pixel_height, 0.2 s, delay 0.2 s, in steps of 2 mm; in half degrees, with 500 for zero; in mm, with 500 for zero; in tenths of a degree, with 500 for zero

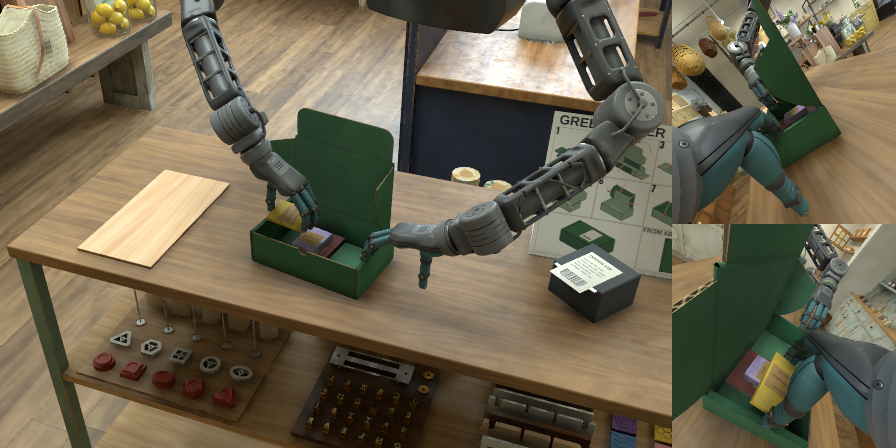R -84 838 1255, 3 100 7, 86 1 -50, 84, tips 15 -1 125, 21 97 125, 4 98 126, -13 95 122. L 124 869 1119, -29 95 14, 83 33 -45, 96, tips 15 12 123, 21 -104 124, 4 -107 125, -13 -107 122. Base. Camera 1776, 1 57 82, 100 -1 0

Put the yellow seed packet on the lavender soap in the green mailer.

R311231448499501500485t500521501i500486501m500496500r500497500 L398270447499500495491t500501500i500513503m499507501r500500500 B500500500
